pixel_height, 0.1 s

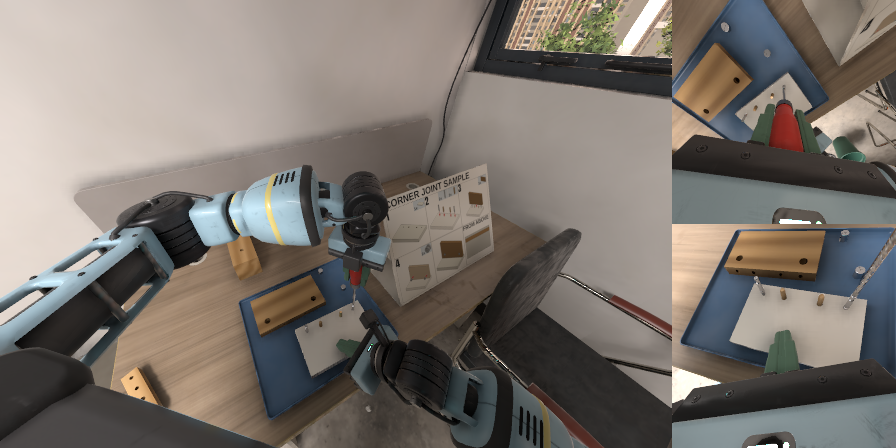R 17 543 204, -57 69 44, 60 -1 80, 0. L 44 415 299, 0 100 0, 92 0 -40, 27. Base. Camera 580, 0 65 76, 100 0 0

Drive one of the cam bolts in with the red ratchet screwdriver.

R343346029498500498500 L355278157500442500473 B500500500
